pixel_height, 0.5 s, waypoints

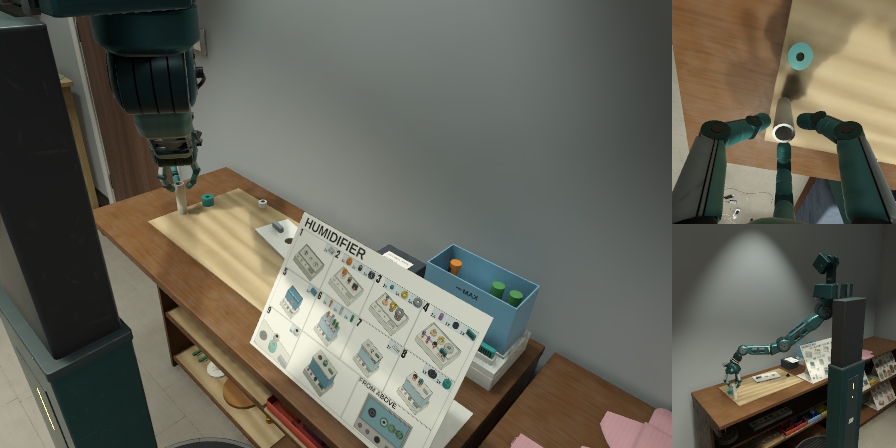R -421 646 1239, 0 100 0, 49 0 -87, 36, tips 0 -27 152, 23 13 153, -23 13 152. Base. Camera 752, 3 52 85, 100 -5 0

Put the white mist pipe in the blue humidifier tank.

R178183106500500500490t500505500i496497500m504498500 B500500500
